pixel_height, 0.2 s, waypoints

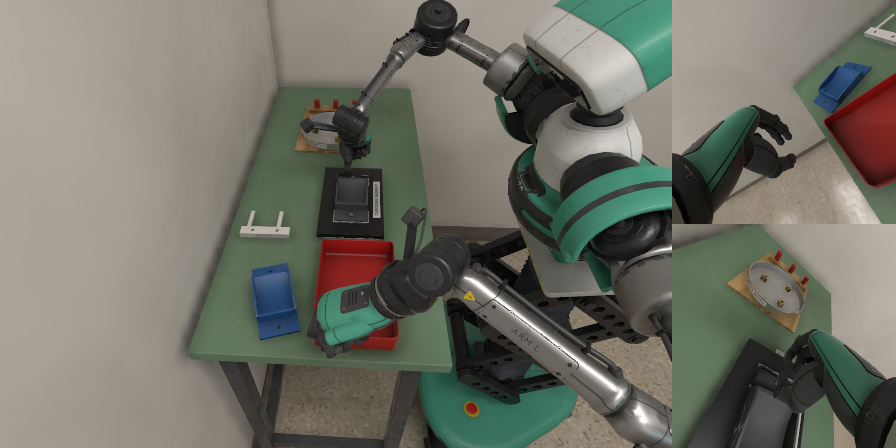R 23 634 850, 0 100 -1, 13 1 99, 5, tips 17 32 106, 18 62 108, 6 44 74, -10 41 66, -21 39 60. L 4 527 291, 0 100 -1, 100 0 -8, 21, tips 15 -29 124, 24 -65 125, 6 -64 125, -10 -40 66, -22 -39 60. Base. Camera 695, -1 71 71, 100 2 0

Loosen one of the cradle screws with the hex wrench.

R346164069500477501501t500500500i499500500m500500500r500500500l500500500 L344336169500500500499t500500500i500501500m500500500r500500500l500500500 B500500500
